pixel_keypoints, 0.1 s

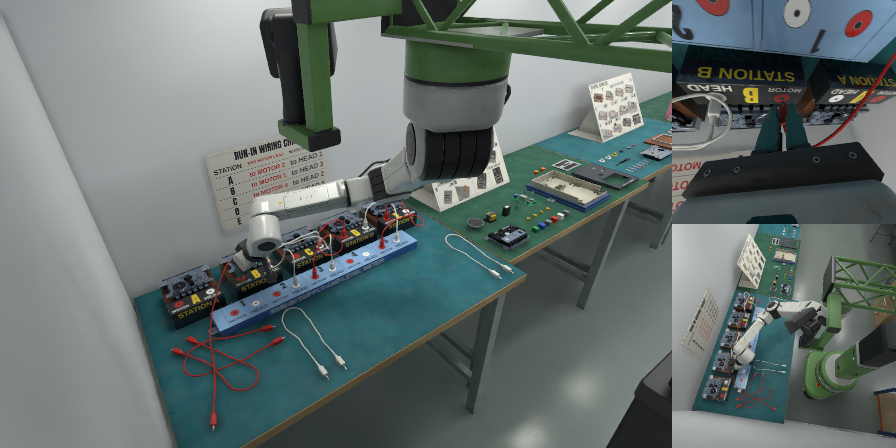R -275 136 1153, -44 49 75, -60 46 -66, 12. Base. Camera 812, -5 -84 -53

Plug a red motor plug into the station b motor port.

R417543503408566499404572506 B500500500
